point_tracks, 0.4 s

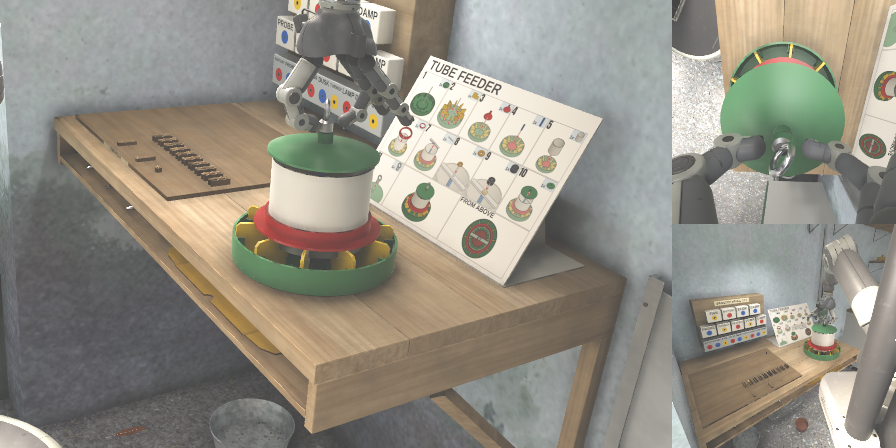R -13 -146 1269, -10 91 40, 83 -14 53, 38, tips 0 -32 158, 30 124 157, 0 30 160, -30 125 157. Camera 1433, 10 -91 -40
0: (334.2, 46.5, 1.222)
1: (310.3, 127.6, 1.254)
2: (342.6, 124.4, 1.285)
3: (0.000, -0.032, 0.158)
4: (0.030, 0.124, 0.157)
5: (0.000, 0.030, 0.160)
6: (-0.030, 0.125, 0.157)

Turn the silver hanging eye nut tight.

0: (333.0, 45.9, 1.223)
1: (323.4, 129.9, 1.249)
2: (327.1, 120.9, 1.293)
3: (0.000, -0.027, 0.158)
4: (0.030, 0.125, 0.158)
5: (0.000, 0.024, 0.160)
6: (-0.030, 0.126, 0.157)
